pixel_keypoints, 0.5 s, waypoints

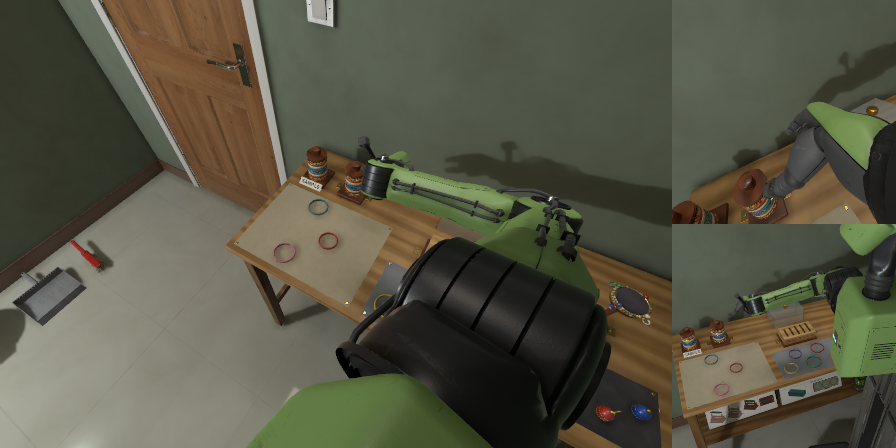R 123 -165 803, -29 -13 95, 92 -32 24, 58, tips 15 -3 124, 15 96 125, 6 43 74, -10 40 66. Base. Head -46 54. Camera 735, 0 -59 -80

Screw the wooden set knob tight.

done
